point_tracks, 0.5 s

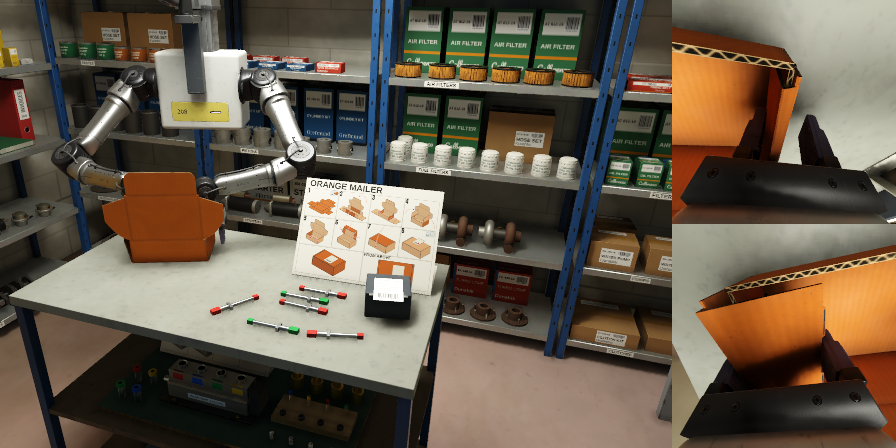R -626 38 1682, -3 92 38, 100 -1 9, 75. L -401 51 1709, 9 91 40, 99 -11 4, 42. Base. Camera 759, 2 -92 -39
0: (138.0, 200.0, 1.636)
1: (127.3, 234.8, 1.678)
2: (157.4, 234.6, 1.686)
10: (207.0, 204.6, 1.662)
11: (223.1, 237.3, 1.710)
12: (204.3, 239.4, 1.708)
base: (0.000, 0.000, 0.000)

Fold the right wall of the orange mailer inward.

0: (141.9, 208.9, 1.651)
1: (126.6, 239.7, 1.688)
2: (145.6, 244.0, 1.699)
10: (203.2, 208.1, 1.667)
11: (225.0, 237.9, 1.714)
12: (207.6, 242.8, 1.716)
